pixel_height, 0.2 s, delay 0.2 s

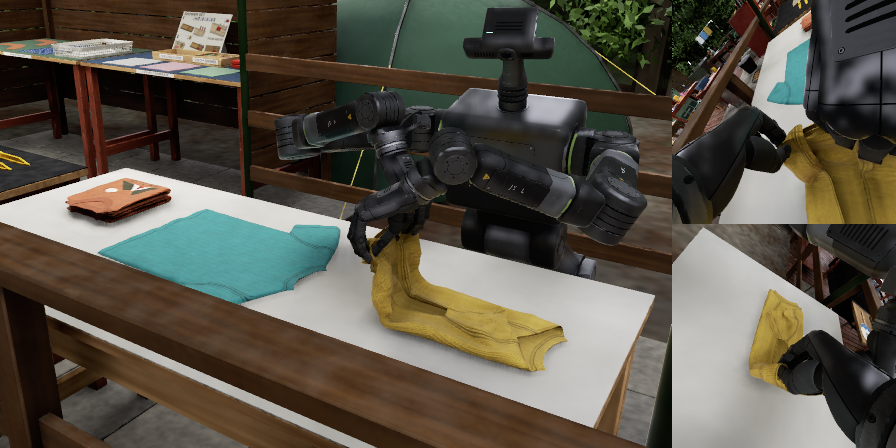R 139 467 1189, -10 99 6, 59 11 -80, 0, tips 17 51 119, 20 60 127, 4 51 124, -13 49 121, -28 51 109. L 71 469 1077, -8 100 6, 97 9 -23, 0, tips 16 -46 121, 18 -61 126, 3 -59 126, -13 -52 122, -28 -54 110. Base. Camera 600, 0 36 93, 100 -1 0

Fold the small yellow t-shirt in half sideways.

R424218154503500503500t503522486i500475489m501492496r500500500l500500500 L391243153503500504500t504475485i502523490m501512494r500499500l500499500 B500500500
